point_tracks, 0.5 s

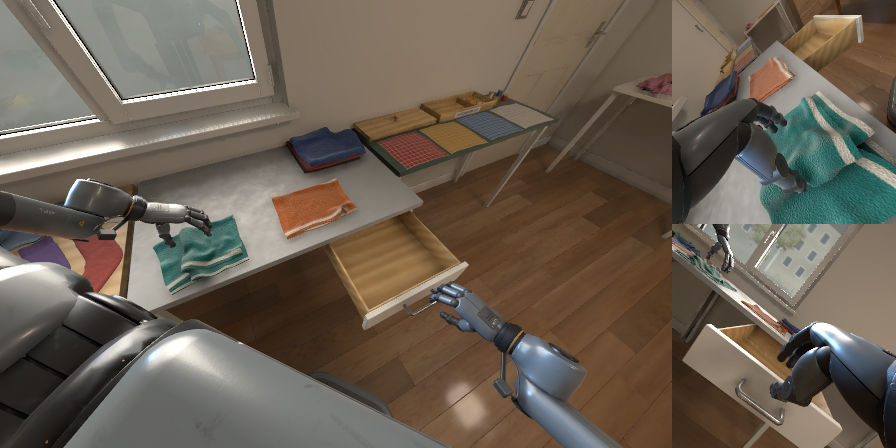R 273 217 587, -32 19 93, -48 -88 1, 34, tips 17 22 123, 26 72 125, 6 72 125, -15 72 121. L -437 38 670, 3 65 76, -88 38 -29, 84, tips 17 3 124, 28 -97 125, 6 -97 124, -17 -97 121. Base. Head 22 50. Camera 1371, 0 -64 -77
0: (481.7, 314.4, 0.476)
1: (444.1, 314.8, 0.587)
2: (434.2, 296.6, 0.588)
3: (0.017, 0.022, 0.123)
4: (0.026, 0.072, 0.125)
5: (0.006, 0.072, 0.125)
6: (-0.015, 0.072, 0.121)
10: (164.7, 207.5, 0.578)
11: (169.9, 242.7, 0.654)
12: (207.1, 229.0, 0.685)
13: (0.017, 0.003, 0.124)
14: (0.028, -0.097, 0.125)
15: (0.006, -0.097, 0.124)
16: (-0.017, -0.097, 0.121)
base: (0.000, 0.000, 0.000)
head: (0.383, 0.873)

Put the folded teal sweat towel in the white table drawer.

0: (477.8, 288.8, 0.444)
1: (445.8, 303.5, 0.547)
2: (429.5, 286.9, 0.553)
3: (0.017, 0.021, 0.124)
10: (159.2, 206.4, 0.571)
11: (165.2, 242.1, 0.647)
12: (202.9, 228.3, 0.677)
15: (0.006, -0.098, 0.124)
head: (0.381, 0.872)
